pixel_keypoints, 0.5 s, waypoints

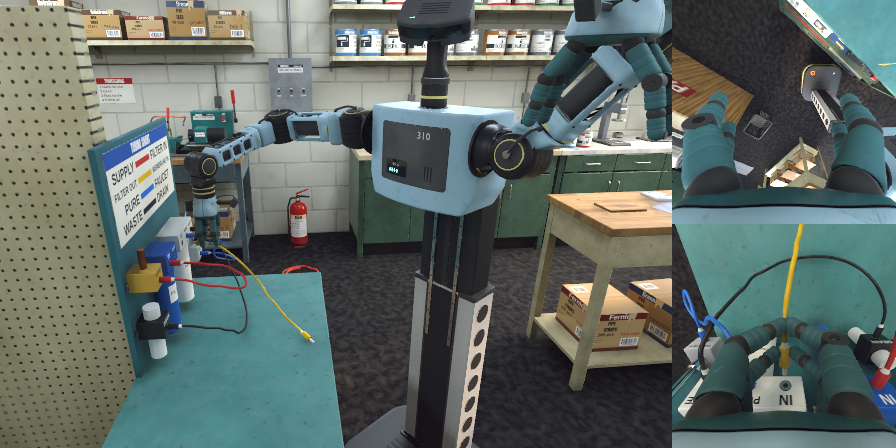R -360 48 1221, 1 93 36, 10 36 -93, 0, tips 19 -2 129, 19 7 132, -19 12 131, -19 -11 130. L 295 -119 487, 1 93 36, -65 -27 71, 112, tips 19 66 131, 19 -66 131, -19 -66 131, -19 66 131. Base. Camera 724, 0 -93 -36

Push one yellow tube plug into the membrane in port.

R357462496367519496365523496t500527479i500457462m500458467r500541467 L780167500699335500824352500 B500500500
